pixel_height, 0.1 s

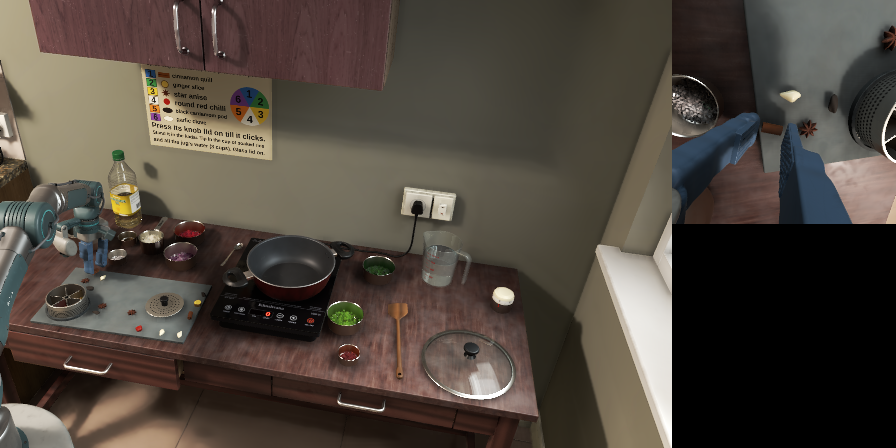R -688 1107 1408, -7 99 -14, -46 -15 -88, 29. Base. Camera 1142, 3 54 84, 100 -5 0

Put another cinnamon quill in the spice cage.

R090270025500500500500
